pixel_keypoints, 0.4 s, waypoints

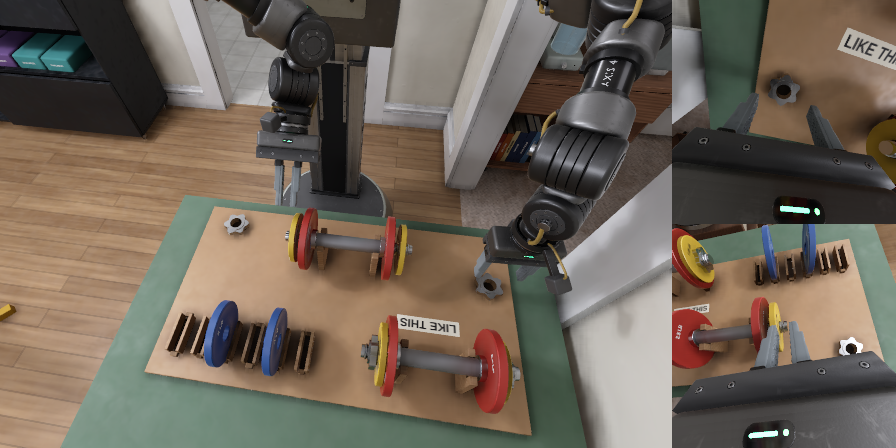R -93 -46 653, -9 97 21, -100 -9 1, 16. L 311 91 656, 1 55 83, -100 -8 6, 68. Camera 1500, -1 -56 -83

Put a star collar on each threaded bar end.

R414384490428474541406476525 L690522499637568500685574500
